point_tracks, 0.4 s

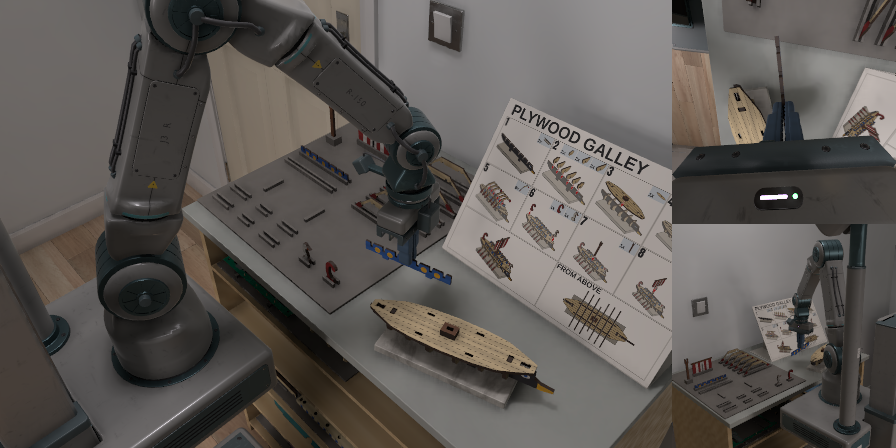R 116 49 1042, 6 75 66, 58 -56 59, 3. Base. Camera 840, -5 -76 -65
0: (408.1, 195.7, 0.963)
1: (403.1, 257.8, 1.035)
2: (410.4, 249.4, 1.048)
base: (0.000, 0.000, 0.000)

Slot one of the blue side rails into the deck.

0: (450.2, 229.0, 0.899)
1: (443.2, 292.2, 0.971)
2: (448.9, 283.7, 0.984)
base: (0.000, 0.000, -0.001)
